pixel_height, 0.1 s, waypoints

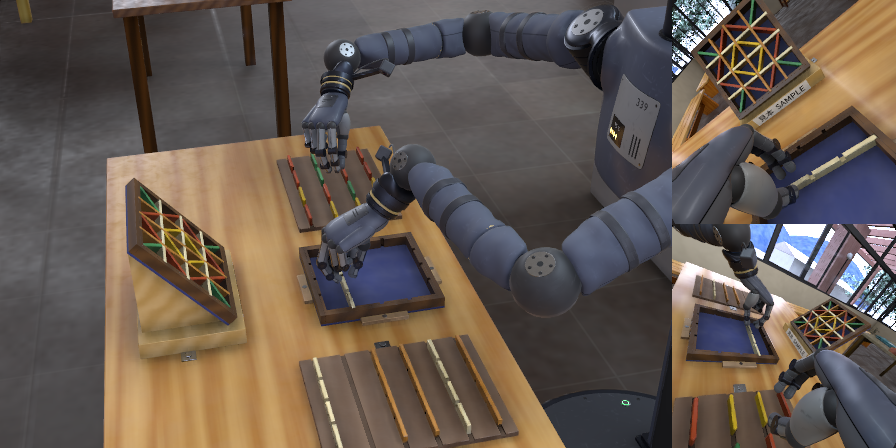R -26 833 1569, 7 94 -33, -41 -28 -87, 23, tips 15 28 124, 24 66 125, 6 67 125, -10 40 66, -22 39 59. L -15 884 1281, -4 100 1, 97 4 23, 13, tips 15 -33 125, 24 -61 126, 6 -60 126, -10 -42 59, -22 -41 53. Base. Camera 929, -2 53 85, 100 3 0

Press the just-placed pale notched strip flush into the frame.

R336163096500500500501t500500500i500500500m500500500l500500500 L342263055500496495501t500500500i500500500m500500499r500503505l501502505 B500500501
